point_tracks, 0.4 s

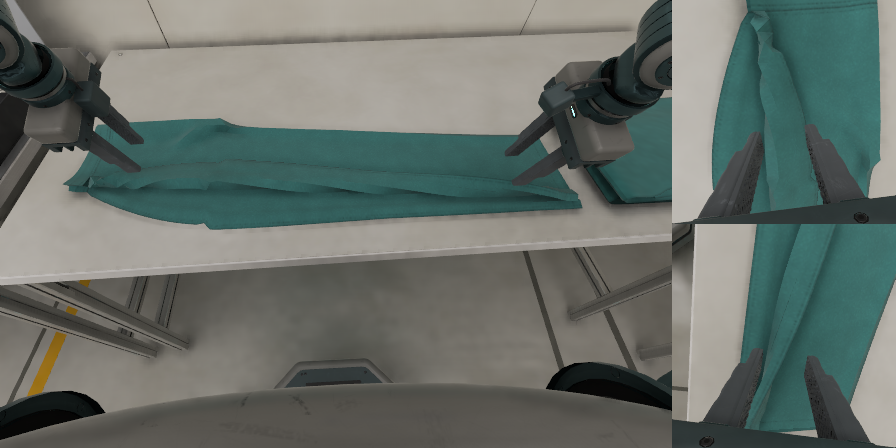R 319 -103 523, -2 27 96, -8 -96 26, 45. L -367 -128 538, -3 27 96, -8 -96 27, 45. Base. Head -3 57. Camera 493, 0 -54 -84
0: (571.4, 123.8, 0.407)
1: (522.2, 181.3, 0.514)
2: (513.3, 147.2, 0.531)
10: (77.6, 109.2, 0.423)
11: (132.7, 135.5, 0.547)
12: (129.1, 168.2, 0.529)
base: (0.000, 0.000, 0.000)
head: (-0.049, 0.999)

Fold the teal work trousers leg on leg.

0: (502.3, 112.2, 0.432)
1: (471.5, 175.3, 0.530)
2: (462.9, 146.5, 0.554)
10: (135.7, 97.5, 0.450)
11: (175.9, 133.8, 0.573)
12: (171.8, 161.1, 0.549)
head: (-0.052, 0.999)
